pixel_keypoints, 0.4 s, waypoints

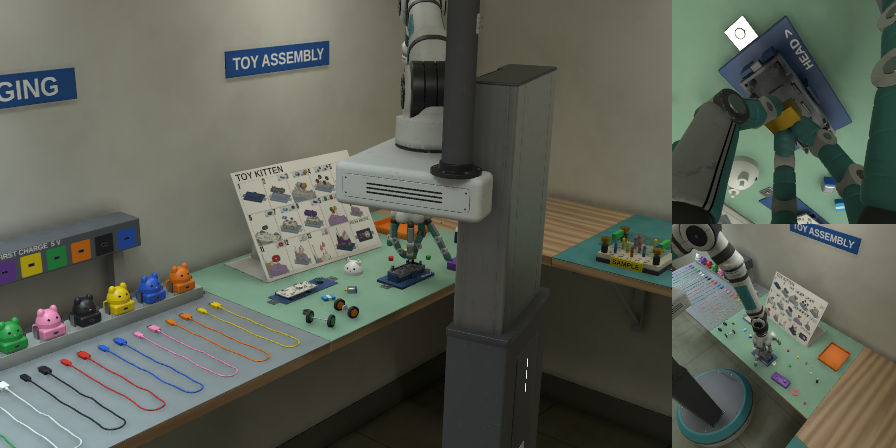R 194 74 2210, 0 95 30, -67 22 -71, 13, tips 0 -15 147, 96 -31 142, 8 12 146, -8 12 147, -89 -29 145. Base. Camera 811, 0 -95 -30

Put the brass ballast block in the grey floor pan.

R574484502574548500570551504t500513493i500500500m499491496r502489495l500500500 B500500500
